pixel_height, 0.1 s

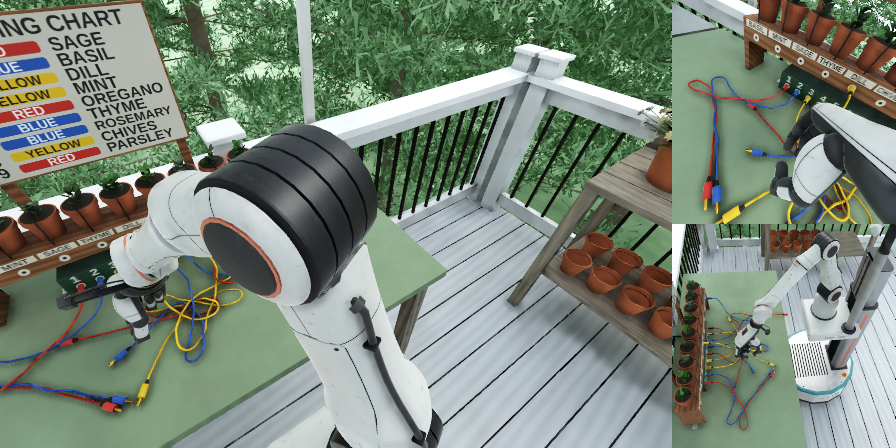R -444 655 340, -10 95 -31, -67 16 72, 10, tips 25 44 155, 25 90 157, 9 62 105, -14 57 94, -30 55 84. Base. Head -33 44. Camera 721, 0 69 72, 100 0 0

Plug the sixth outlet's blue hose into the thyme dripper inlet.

R133326068500491508499t500499500i500500499m500500500r500500500l500500500 B500500500
